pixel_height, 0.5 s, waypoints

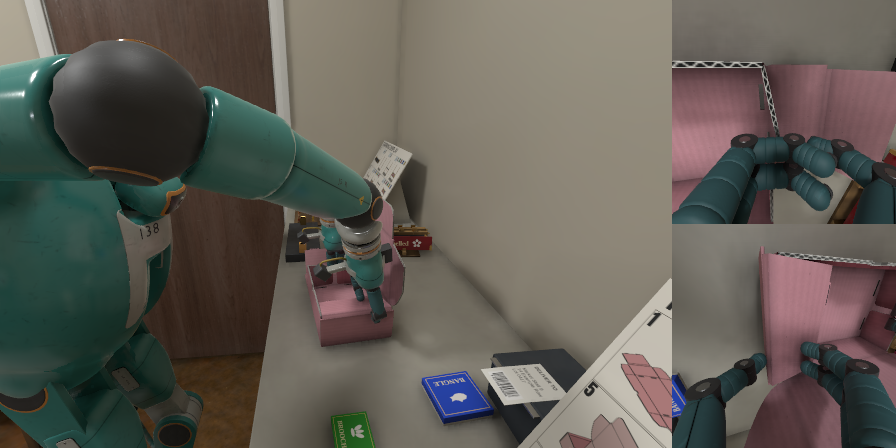R 56 350 551, 13 92 36, -26 -32 91, 36, tips 0 -28 145, 12 26 147, -12 26 146. L -9 399 766, 2 98 18, -13 -17 98, 0, tips 0 31 129, 12 23 93, -12 23 90. Base. Camera 425, -1 33 94, 100 2 0

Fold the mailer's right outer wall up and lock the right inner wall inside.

R370303070462504490499t500500500i500500500m500499500 L334276017501500501500t500500500i500499504m500498504 B500500500
